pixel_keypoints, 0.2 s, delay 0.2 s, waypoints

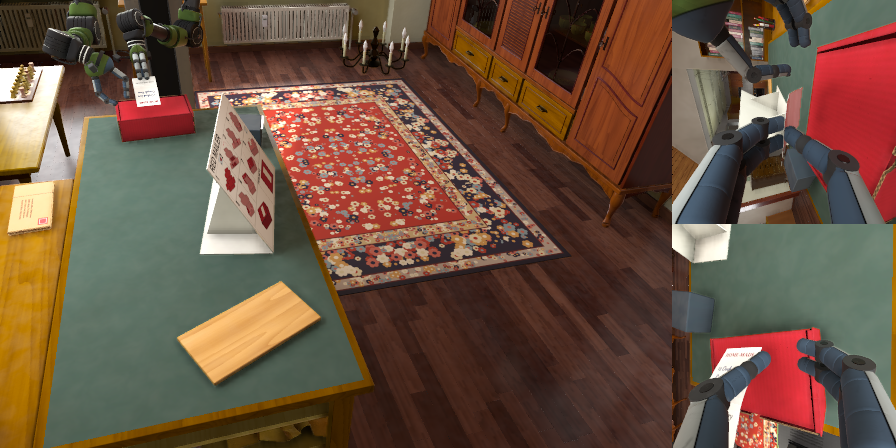R -718 -418 1767, 43 82 39, -87 48 -6, 28, tips 0 -23 145, 12 22 147, -12 22 147. L -663 -503 1837, 33 79 -52, -12 58 80, 0, tips 0 7 144, 12 -6 146, -12 -5 146. Base. Camera 942, 6 -79 -61

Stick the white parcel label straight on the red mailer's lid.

R262260500292305500277317500t500500501i500500500m500500500 L304259507310294507309287507t500493497i500510495m500511494 B500500500
